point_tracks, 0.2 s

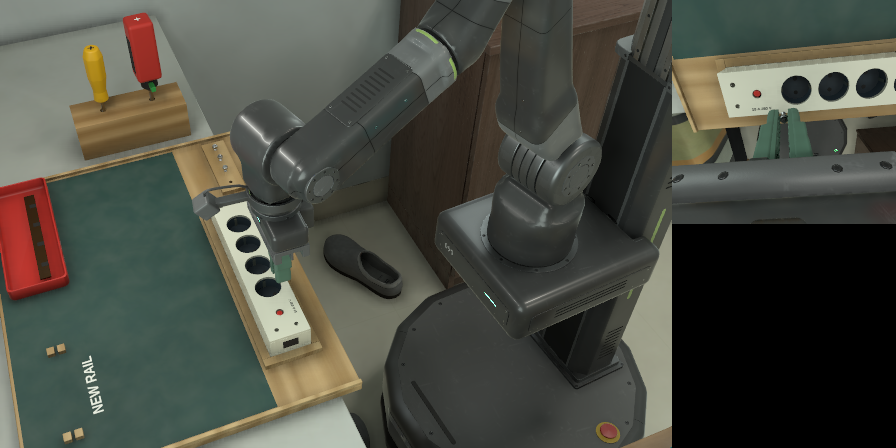R -75 60 1078, 0 70 71, -38 -66 65, 8. Camera 910, 0 -71 -71
0: (274.9, 203.7, 0.993)
1: (283.1, 275.1, 1.069)
2: (276.1, 260.6, 1.087)

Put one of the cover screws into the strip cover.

0: (287.2, 232.0, 0.966)
1: (293.9, 301.4, 1.044)
2: (288.7, 290.5, 1.057)
